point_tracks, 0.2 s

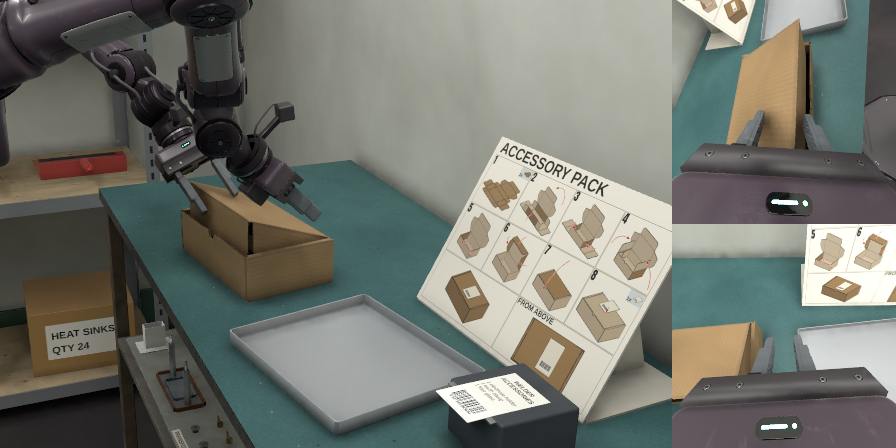R -46 -24 1453, 60 54 60, 52 31 -80, 26. L -210 -45 1646, 56 82 -13, -80 49 -34, 55. Base. Camera 660, 1 -94 -35
0: (255.9, 163.5, 1.381)
1: (298.4, 203.6, 1.471)
2: (313.1, 212.2, 1.434)
10: (179.8, 142.6, 1.662)
11: (198.2, 207.7, 1.634)
12: (233.9, 187.4, 1.659)
base: (0.000, 0.000, 0.000)

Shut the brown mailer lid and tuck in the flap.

0: (256.5, 164.0, 1.382)
1: (298.9, 203.9, 1.472)
2: (313.7, 212.6, 1.435)
10: (180.6, 142.9, 1.664)
11: (199.2, 207.9, 1.636)
12: (234.4, 187.8, 1.661)
base: (0.000, 0.000, 0.001)
